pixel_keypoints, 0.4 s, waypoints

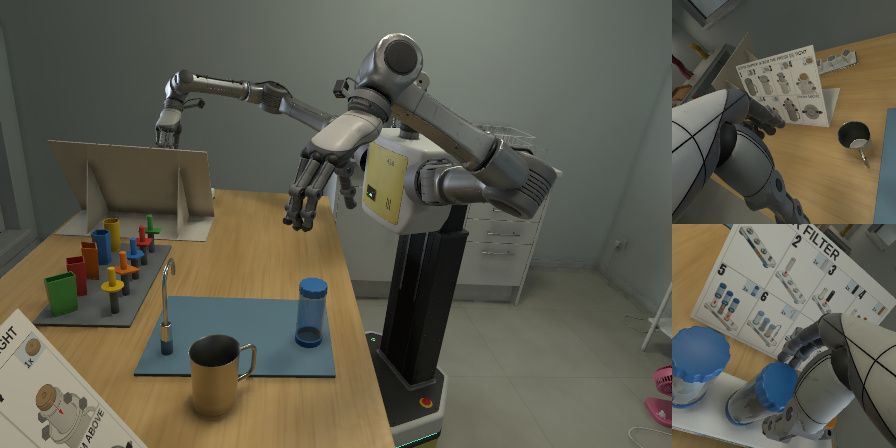R -575 -251 1552, -12 91 39, -7 38 -92, 67, tips 12 9 134, 26 92 136, 7 92 136, -11 44 71. L -20 -24 660, -10 92 38, 63 -24 74, 104, tips 9 10 133, 25 -112 135, 6 -113 135, -11 -113 131. Base. Camera 601, 10 -92 -39

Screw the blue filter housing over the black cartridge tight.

R334341499334387499337397499t500500500i500500500m500500500r500500499 L493356499511464499457490499
